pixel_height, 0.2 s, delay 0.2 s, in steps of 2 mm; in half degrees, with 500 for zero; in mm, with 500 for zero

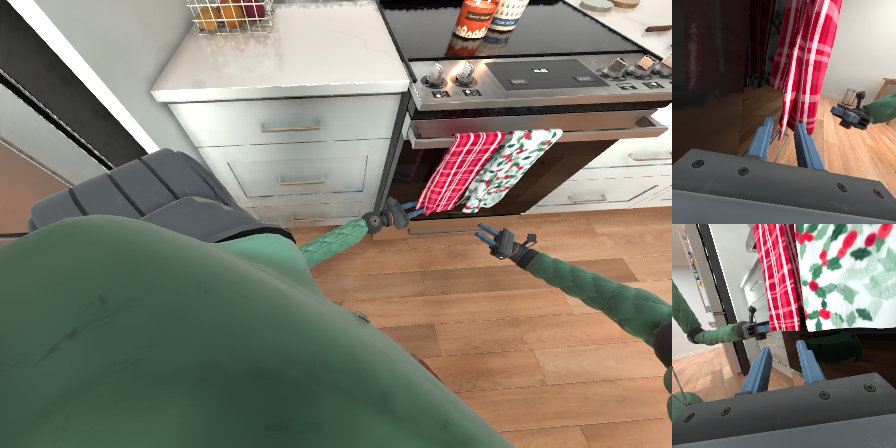R 559 767 426, -84 -21 50, 52 0 86, 35. L 326 747 522, 93 4 37, 37 0 -93, 30. Camera 1244, 0 86 51, 100 1 0

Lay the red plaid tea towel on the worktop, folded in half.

R479230238 L417207248500500500470
